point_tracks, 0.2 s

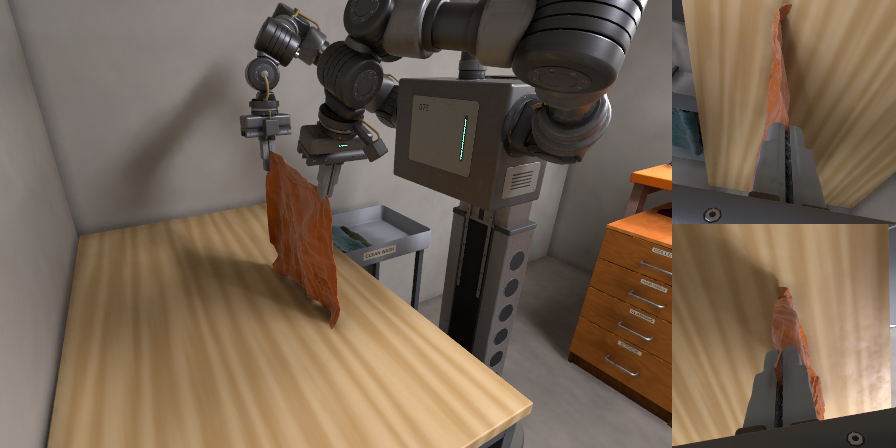R -166 -145 926, 1 93 36, 87 -19 45, 2. L -19 -61 672, -19 73 66, -88 18 -45, 2. Base. Camera 1320, 0 -92 -39
0: (264.0, 113.9, 0.883)
1: (263.7, 164.9, 0.921)
2: (272.2, 163.9, 0.931)
10: (337.0, 129.0, 0.593)
11: (318.9, 189.6, 0.667)
12: (329.7, 187.9, 0.677)
base: (0.000, 0.000, 0.000)

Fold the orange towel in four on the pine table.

0: (257.6, 118.4, 0.879)
1: (256.9, 169.4, 0.917)
2: (265.2, 168.5, 0.926)
10: (328.0, 135.8, 0.589)
11: (310.1, 196.0, 0.663)
12: (320.3, 194.5, 0.672)
